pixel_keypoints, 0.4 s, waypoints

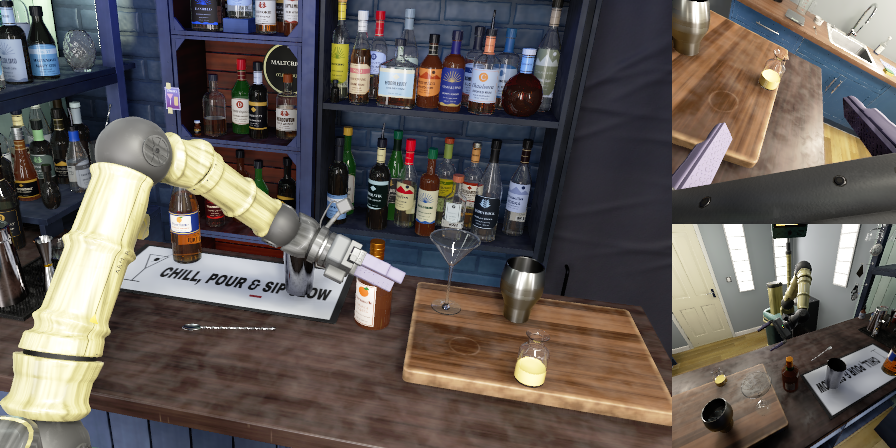R 98 100 1004, 90 44 -4, 6 -23 -97, 110. Camera 1677, 4 -92 -40

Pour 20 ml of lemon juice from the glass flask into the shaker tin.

R542566498593610505605631502
